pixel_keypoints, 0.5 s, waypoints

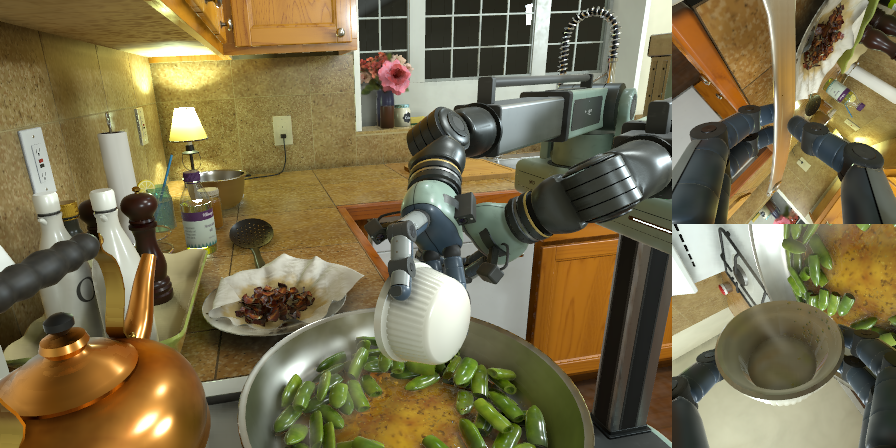R 82 82 411, -19 77 -61, 52 60 61, 78, tips 0 -51 146, 12 47 146, -12 42 146. L 137 51 654, -59 36 72, -71 -66 -25, 5, tips 0 12 144, 12 -9 145, -12 -12 147. Camera 370, -5 -95 -31

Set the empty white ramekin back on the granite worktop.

R599471475604604481602655505t500514500i500487499m500489499 L662506499588544500597557498t500495498i500509496m500511496
